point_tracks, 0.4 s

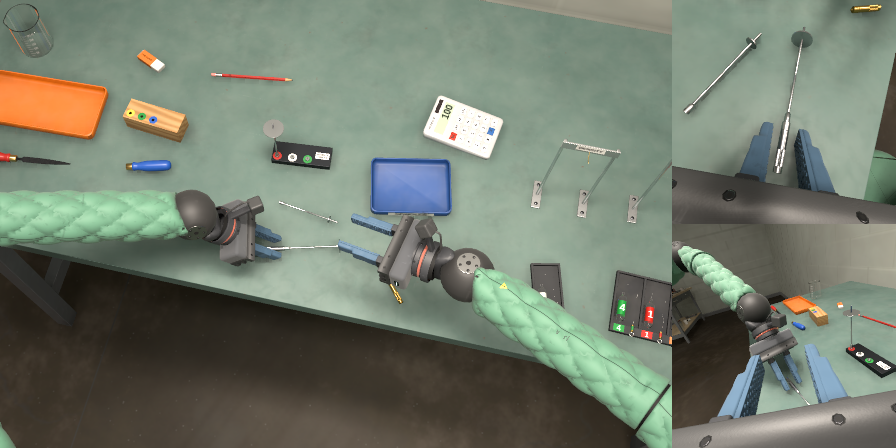R 27 16 1399, -90 -32 30, 42 -84 35, 44. L -120 44 1588, 64 29 72, 2 92 -39, 24. Camera 1497, 0 -39 -92
0: (416.4, 256.0, 1.363)
1: (343.3, 248.2, 1.388)
2: (358.7, 216.8, 1.410)
10: (227.4, 228.1, 1.502)
11: (272.7, 256.3, 1.579)
12: (272.8, 234.9, 1.597)

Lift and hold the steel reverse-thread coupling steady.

0: (417.0, 256.1, 1.363)
1: (343.8, 248.2, 1.388)
2: (359.3, 216.9, 1.411)
10: (228.1, 228.4, 1.503)
11: (273.3, 250.8, 1.585)
12: (273.4, 241.0, 1.593)
